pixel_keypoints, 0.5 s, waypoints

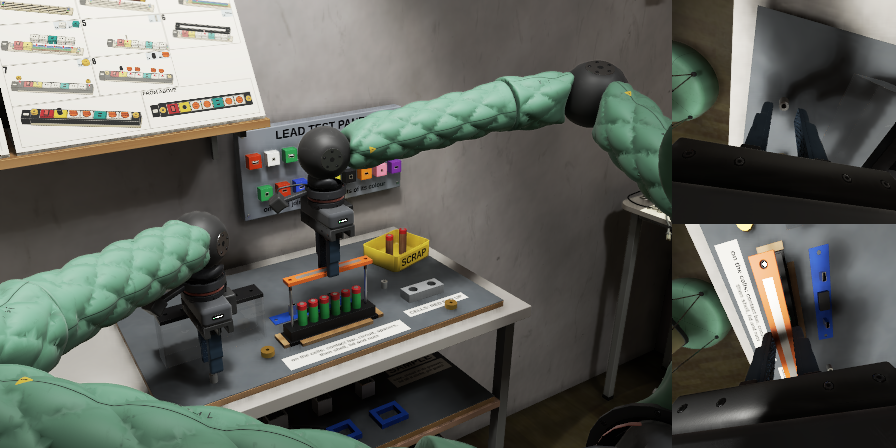R -13 75 1161, 3 92 38, -49 -32 81, 21. L -199 217 1050, 3 92 38, -49 -32 81, 27. Camera 656, -3 -92 -39

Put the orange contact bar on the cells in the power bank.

R489478504496577506487565502 L368602500
